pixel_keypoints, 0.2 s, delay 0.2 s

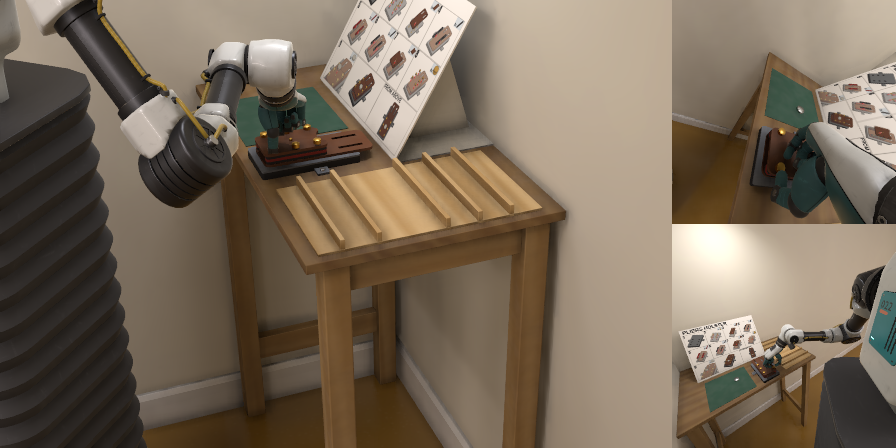R -105 -131 1869, 3 87 49, 2 -49 87, 9, tips 17 30 106, 18 64 108, 7 43 71, -10 40 63, -22 41 56. Base. Camera 851, -4 -87 -50

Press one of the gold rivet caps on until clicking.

R433268493437370494438361492t500501500i500499500m500500503r500500503l500500502 B500500500
